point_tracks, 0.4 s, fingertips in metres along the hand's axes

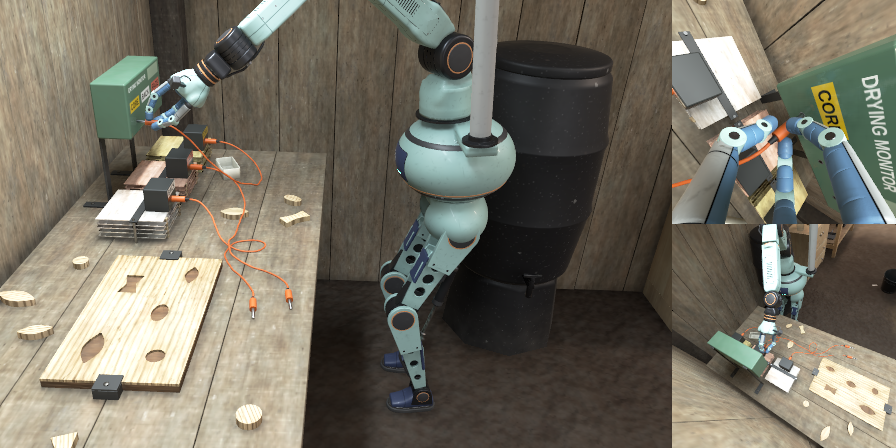R -422 -246 1467, -77 60 19, -44 -73 52, 15, tips 0 -17 151, 11 5 148, -15 10 149. Base. Camera 1529, 3 -88 -47
0: (192.3, 84.9, 1.444)
1: (157.1, 123.0, 1.458)
2: (152.7, 113.2, 1.476)
3 thumb: (0.000, -0.017, 0.151)
4 index: (0.011, 0.005, 0.148)
5 middle: (-0.015, 0.010, 0.149)
base: (0.000, 0.000, 0.000)

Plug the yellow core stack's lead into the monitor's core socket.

0: (195.3, 87.4, 1.437)
1: (160.1, 124.6, 1.459)
2: (157.2, 114.4, 1.480)
3 thumb: (0.000, -0.021, 0.151)
4 index: (0.008, 0.004, 0.148)
5 middle: (-0.016, 0.010, 0.149)
